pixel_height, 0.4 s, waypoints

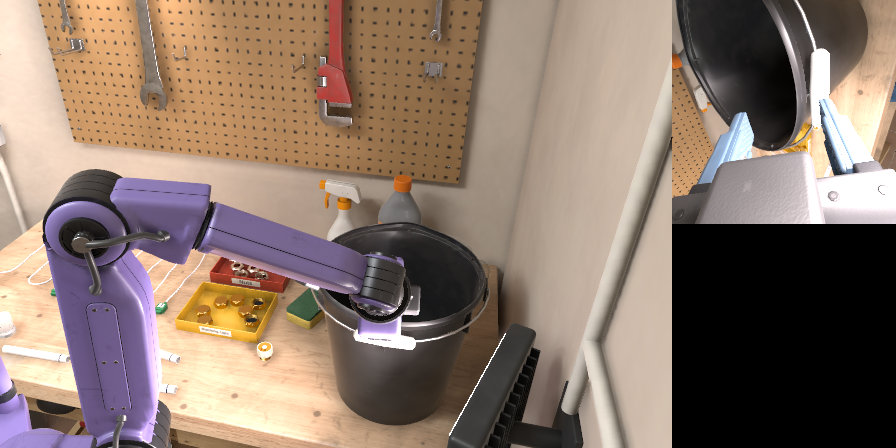R 68 495 591, 11 72 68, -7 69 -72, 64. Camera 796, 0 52 85, 100 0 0

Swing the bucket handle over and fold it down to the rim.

R379329273509511502500
